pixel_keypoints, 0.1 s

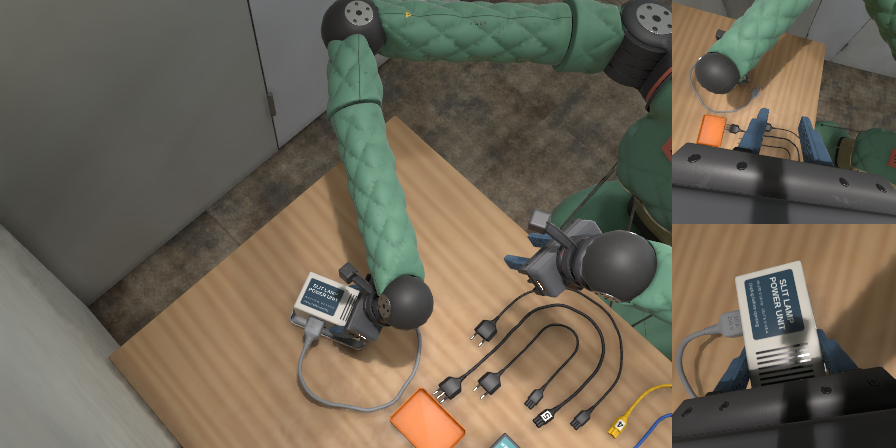R 18 157 1510, -45 15 88, 39 -85 34, 75. L 277 40 1211, -34 -6 94, 74 -63 23, 40. Camera 1506, -3 -39 -92

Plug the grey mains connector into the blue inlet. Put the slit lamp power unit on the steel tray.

R542625507501661507518600505 L737551500
